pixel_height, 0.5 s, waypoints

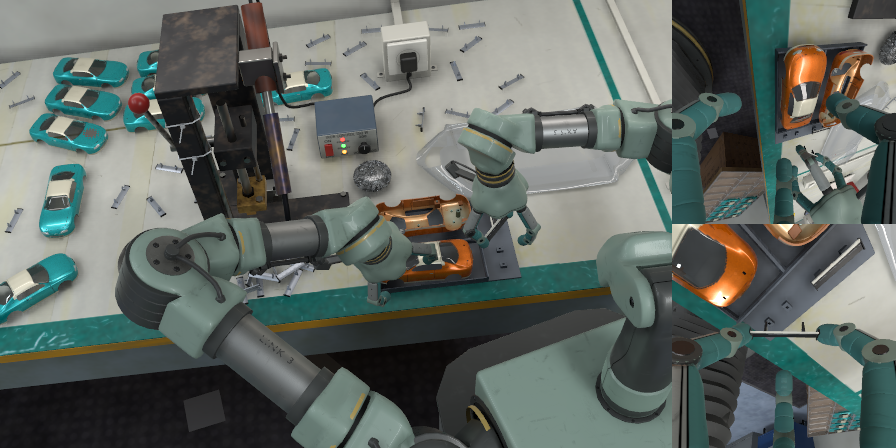R 171 1106 818, 16 99 -2, 93 -14 34, 60, tips 0 -41 146, 35 22 147, -28 16 145. L -19 1052 724, 19 91 38, -58 -20 79, 87, tips 0 52 147, 45 -26 146, -45 -26 146. Base. Camera 1192, -9 79 61, 99 11 0

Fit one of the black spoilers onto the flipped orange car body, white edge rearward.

R484230092502610518485t500505499i495492499m500500500 L395264140500500500501t500500500i500500500m500500500 B500500500
